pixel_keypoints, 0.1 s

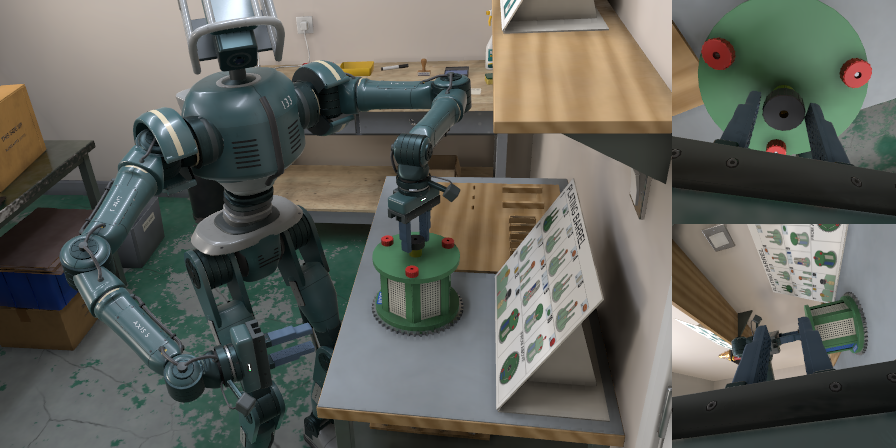R -52 197 1108, 92 -25 30, 7 86 50, 30. L 168 35 1366, 9 86 50, -73 40 -56, 47. Base. Camera 905, -8 -86 -50

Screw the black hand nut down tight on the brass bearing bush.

R402703500467653500470686500 L576448499574535494581511505
